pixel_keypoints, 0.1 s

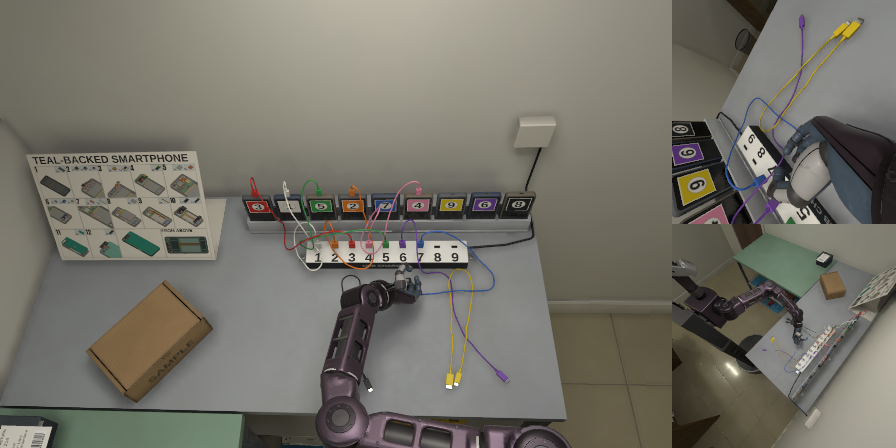R 178 109 1255, 39 -67 63, 52 73 45, 10, tips 14 23 91, 15 55 92, 6 37 62, -8 33 56, -18 32 50. Base. Camera 1240, -8 -52 -85

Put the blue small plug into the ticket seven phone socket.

R560637507568565502577575500t500500500i500500500m500500499r500500500l500500500 B500500500
